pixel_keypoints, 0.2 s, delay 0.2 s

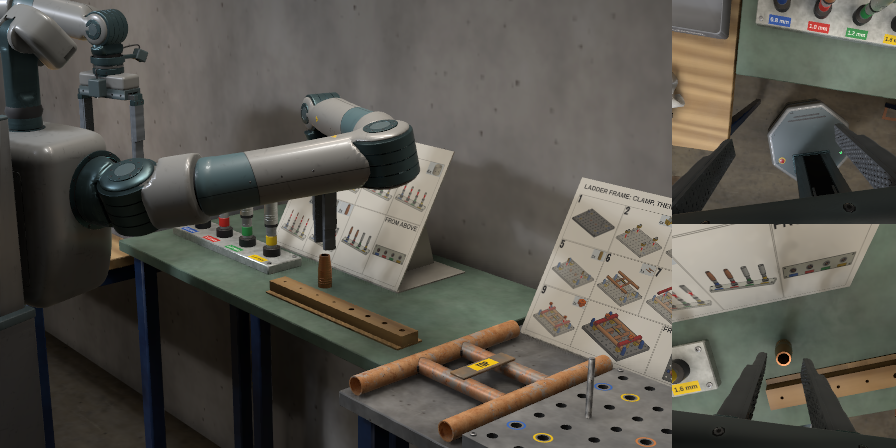R -22 32 2185, 1 96 29, 33 27 -90, 44. L -467 -152 2306, 0 96 29, 83 16 -53, 128. Base. Camera 757, -1 -96 -29

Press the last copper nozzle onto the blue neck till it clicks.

R487438501 L275307500 B500500500
